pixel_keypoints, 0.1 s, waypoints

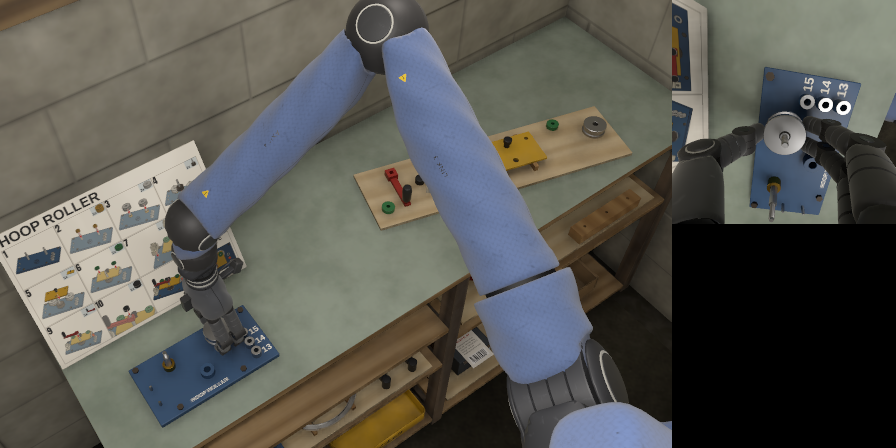R -235 205 1570, 2 62 79, 65 59 -48, 45, tips 0 -35 177, 15 33 178, -15 32 178. Base. Camera 1407, -2 -62 -79

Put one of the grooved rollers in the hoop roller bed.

R371603498369636499391671497t500497500i500502500m500502500 B500500500
